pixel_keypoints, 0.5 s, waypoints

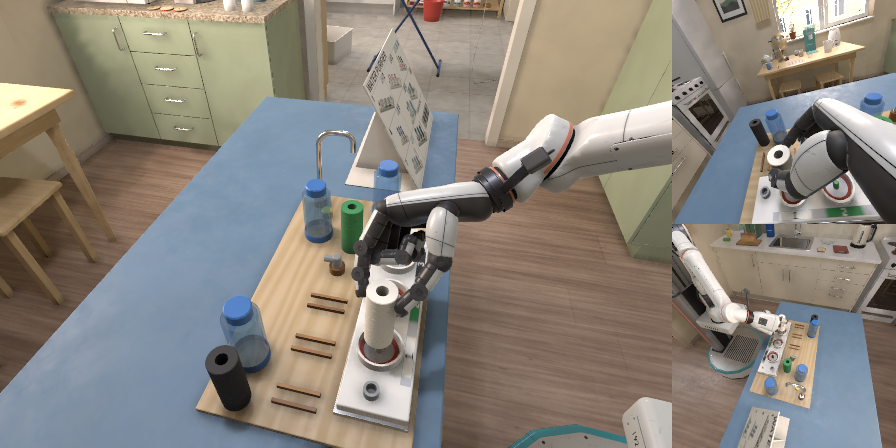R 66 94 548, -39 92 -4, -86 -34 39, 22, tips 21 37 176, 21 95 178, 9 64 89, -14 61 79, -31 59 72. Base. Camera 606, -2 -75 -66

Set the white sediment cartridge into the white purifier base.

R579485511557610514540599503t501515497i502486496m500500500r500501500l501500500 B500500500
